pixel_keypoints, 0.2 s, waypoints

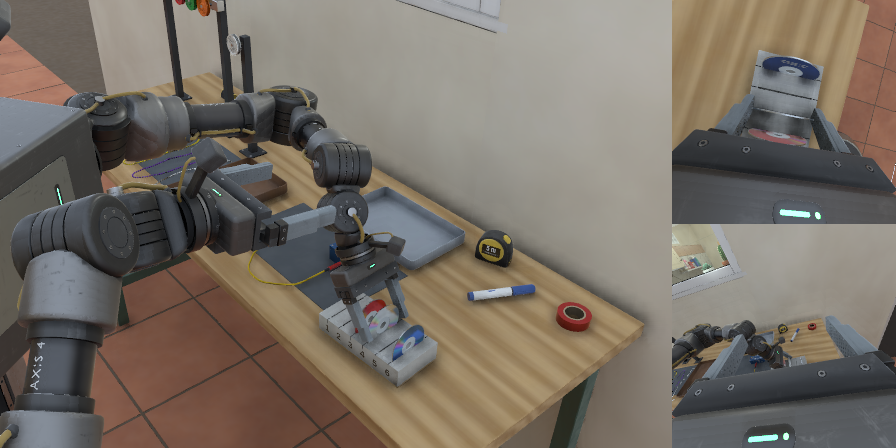R -52 -37 806, 74 -22 63, 65 46 -60, 110. L 83 171 1185, 35 92 15, -73 37 -57, 79. Camera 864, 0 -83 -56

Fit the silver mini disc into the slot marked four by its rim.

R368485500 L523555503527668504565631502
